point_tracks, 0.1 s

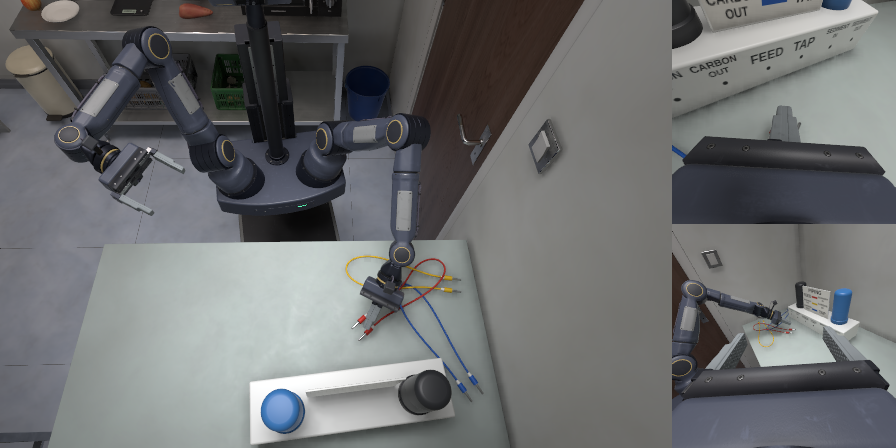R -392 -79 864, 89 46 0, -43 82 -37, 110. L 88 278 1055, -39 90 17, -89 -42 16, 0. Base. Camera 1130, 4 -47 -88
0: (116.2, 163.7, 0.865)
1: (179.5, 166.1, 0.888)
2: (145.3, 211.4, 0.841)
10: (384.8, 285.1, 1.035)
11: (363.6, 321.4, 1.057)
12: (370.1, 324.7, 1.053)
base: (0.000, 0.000, 0.000)

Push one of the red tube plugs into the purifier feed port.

0: (116.5, 163.6, 0.865)
1: (179.8, 166.1, 0.888)
2: (145.6, 211.3, 0.841)
10: (395.6, 284.2, 1.040)
11: (366.8, 315.1, 1.067)
12: (379.9, 324.0, 1.057)
